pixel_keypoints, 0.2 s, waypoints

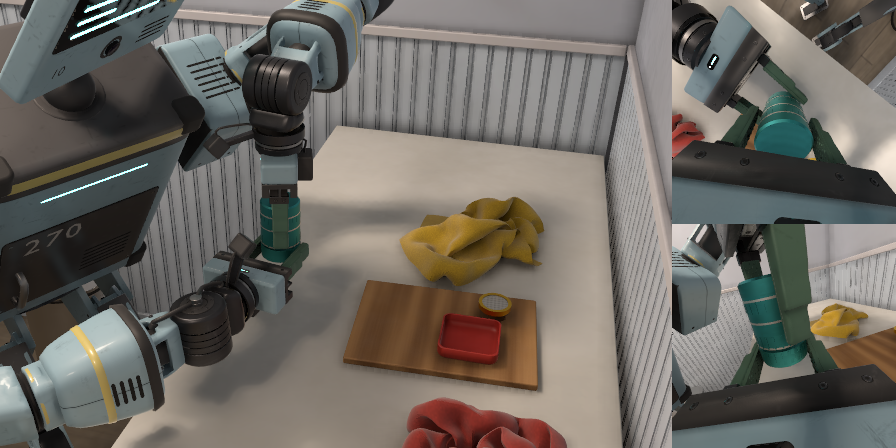R -78 34 1099, 42 -45 79, 91 21 -36, 55. L -78 2 1079, -2 86 50, -7 -50 86, 69. Base. Camera 719, 1 -86 -50

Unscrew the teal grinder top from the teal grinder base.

R410600497425527497466539504 L441385500458480497428522503 B500500500
